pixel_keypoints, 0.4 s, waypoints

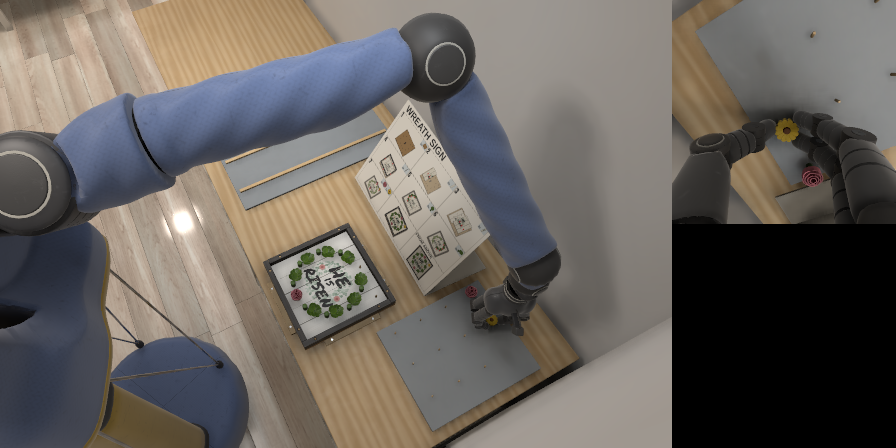R 391 236 1182, 1 50 87, -100 -4 4, 19, tips 0 -20 176, 15 20 178, -15 21 178. Base. Camera 1187, -2 -50 -87

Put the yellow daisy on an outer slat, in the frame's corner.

R671612494661639494652638494t500508497i500494497m500493498 B500500500
